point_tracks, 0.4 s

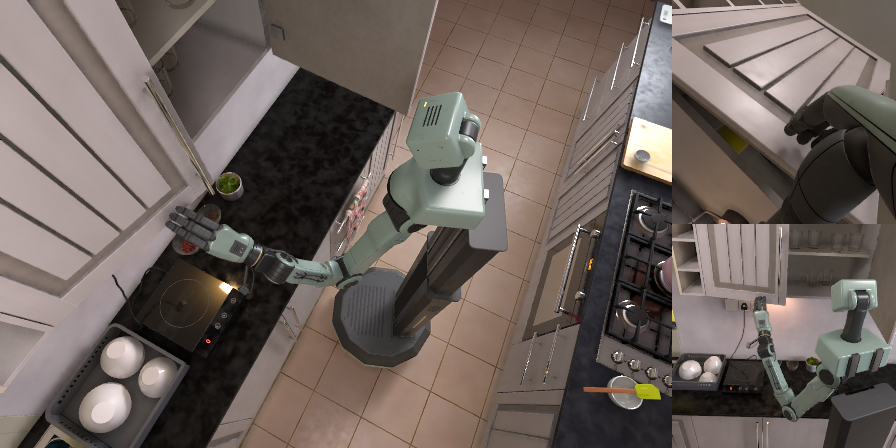R -383 14 989, -88 -43 20, -11 -23 -97, 115, tips 19 -13 147, 27 125 149, 5 126 150, -17 126 146. Camera 1577, 0 -42 -91
0: (224.8, 248.9, 0.964)
1: (198.4, 233.8, 1.054)
2: (172.9, 222.3, 0.923)
3: (0.019, -0.013, 0.147)
4: (0.027, 0.125, 0.149)
5: (0.005, 0.126, 0.150)
6: (-0.017, 0.126, 0.146)

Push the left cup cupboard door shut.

0: (216.7, 235.3, 0.973)
1: (190.7, 225.5, 1.064)
2: (163.1, 211.9, 0.935)
3: (0.019, -0.013, 0.148)
